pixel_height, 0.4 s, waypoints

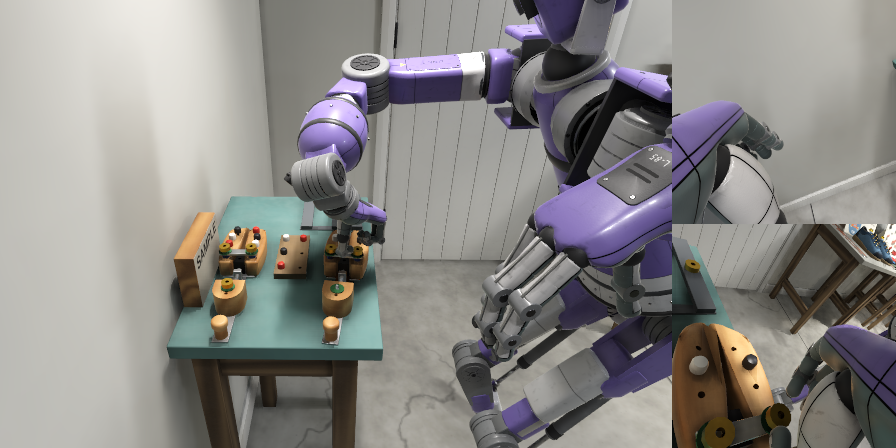R 46 512 737, 0 100 1, 78 0 63, 17, tips 17 24 106, 17 70 108, 7 43 73, -10 40 65. L 172 241 266, 0 100 0, 99 0 17, 96, tips 15 12 123, 21 -106 124, 4 -106 125, -13 -107 122. Base. Camera 573, 0 52 85, 100 0 0

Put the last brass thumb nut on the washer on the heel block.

R358230066500463499501t500500500i500500500m500500500r500500501 L558311332500501500500 B500500500
